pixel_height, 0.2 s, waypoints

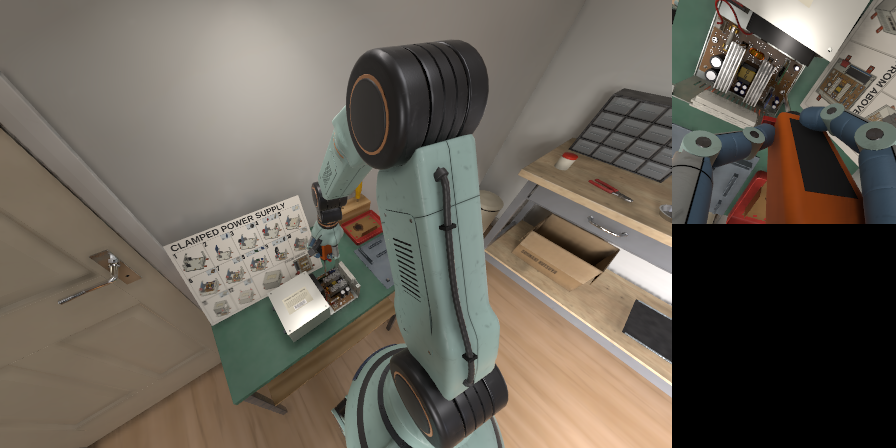R -30 606 440, -5 100 3, -56 -5 82, 34, tips 0 -15 144, 29 6 145, -20 22 145. Base. Camera 769, 0 73 68, 100 0 0

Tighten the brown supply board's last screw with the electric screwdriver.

R327253157500500500485t500525485i460482475m530477478 B500500500
